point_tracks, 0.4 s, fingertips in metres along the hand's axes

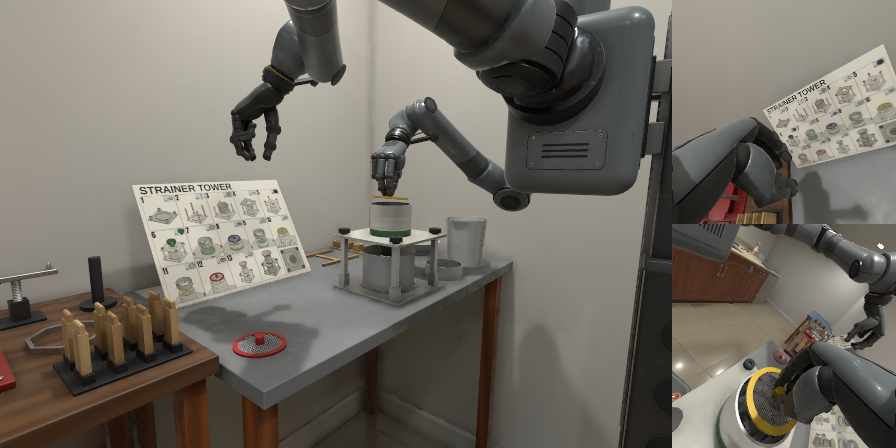R 132 -84 958, -8 100 1, -52 -3 -85, 3, tips 16 37 123, 25 62 125, 6 51 123, -14 43 56. L -160 -146 799, 1 99 13, 93 4 -36, 23, tips 17 -27 124, 25 -66 125, 6 -67 124, -13 -40 67. Base. Camera 312, 0 -99 -15
0: (392.6, 140.6, 0.956)
1: (390.4, 189.6, 0.968)
2: (386.6, 188.6, 0.948)
3 thumb: (0.016, 0.037, 0.123)
4 index: (0.025, 0.062, 0.125)
5 middle: (0.006, 0.051, 0.123)
6 ring: (-0.014, 0.043, 0.056)
10: (255.1, 91.8, 0.783)
11: (266.4, 151.8, 0.791)
12: (248.4, 152.3, 0.807)
13 thumb: (0.017, -0.027, 0.124)
14 index: (0.025, -0.066, 0.125)
15 middle: (0.006, -0.067, 0.124)
16 ring: (-0.013, -0.040, 0.067)
base: (0.000, 0.000, 0.000)

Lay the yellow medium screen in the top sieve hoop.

0: (394.4, 146.6, 0.962)
1: (391.9, 195.1, 0.971)
2: (388.6, 194.3, 0.954)
3 thumb: (0.019, 0.047, 0.120)
4 index: (0.024, 0.050, 0.121)
5 middle: (0.006, 0.052, 0.124)
6 ring: (-0.013, 0.042, 0.057)
10: (255.0, 91.8, 0.783)
11: (266.2, 151.8, 0.791)
12: (248.3, 152.4, 0.806)
14 index: (0.025, -0.067, 0.125)
16 ring: (-0.013, -0.040, 0.066)
